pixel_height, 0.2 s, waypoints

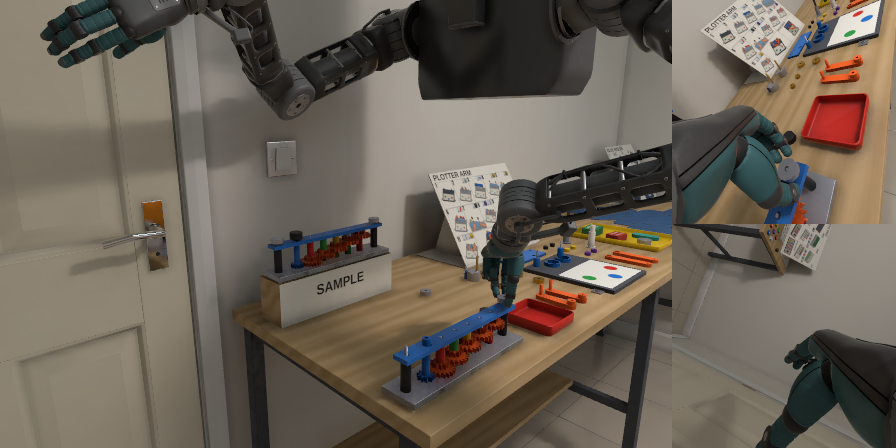R -322 -84 662, -87 44 21, -16 15 -98, 96, tips 15 -12 123, 21 106 124, 4 106 125, -13 107 122. L 324 354 859, 0 100 -1, -6 -1 -100, 34, tips 15 -22 124, 23 -72 126, 6 -71 125, -10 -40 66. Base. Camera 451, 0 23 97, 100 2 0

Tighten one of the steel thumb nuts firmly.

R094053534500500500500 L504294095501456501492t500498501i500503500m500503500r500500499 B500500500
